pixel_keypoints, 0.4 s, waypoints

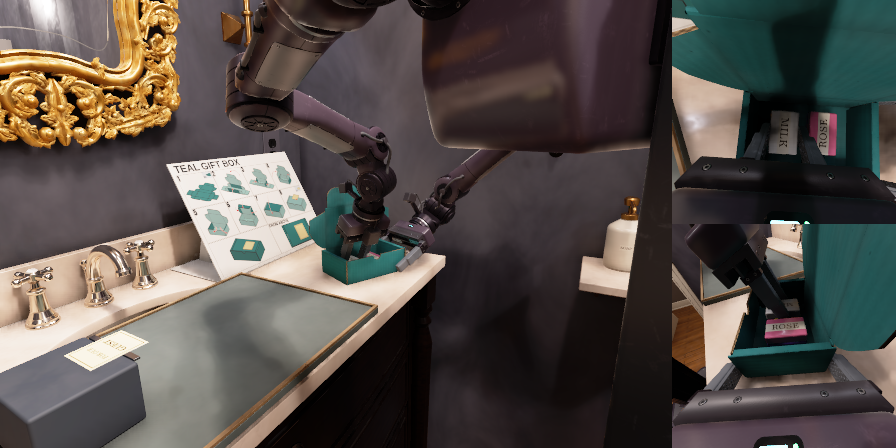R 124 89 992, -72 61 -33, -53 -19 83, 106. L 40 81 935, -20 80 57, 85 -15 51, 39. Base. Camera 344, -3 -97 -24

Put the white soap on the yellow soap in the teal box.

R580507499566563496532542502 L528488498527546502503554494 B500500500
